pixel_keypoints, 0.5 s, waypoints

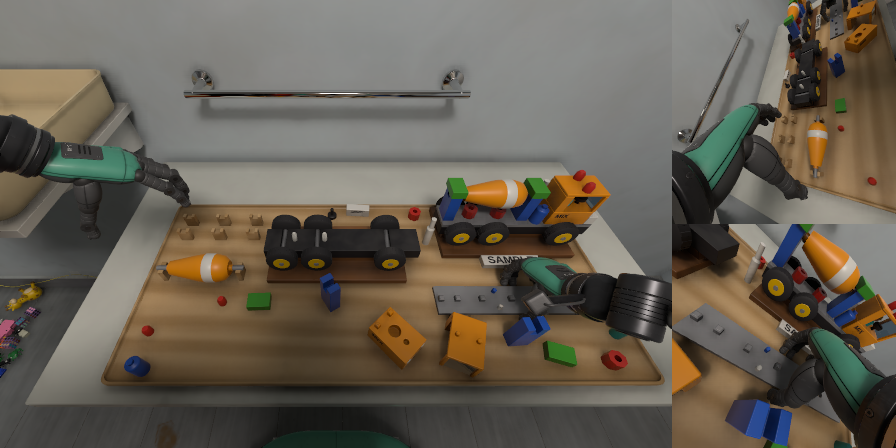R 344 141 572, 0 63 77, -1 -77 63, 60, tips 15 8 124, 24 83 125, 7 82 125, -10 40 66, -21 39 60. L -302 -13 467, -1 64 77, -85 40 -35, 96, tips 15 19 120, 21 -112 120, 4 -113 121, -12 -113 118, -29 -110 98. Base. Head 0 43. Camera 1291, 0 -64 -77

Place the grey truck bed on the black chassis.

R712564510683634521671593495t502529496i499485499m499486497r500500495l501501496 L261391501266508500345465501t500500500i500500500m500501500r500500501l500499500 B500500500 E500500
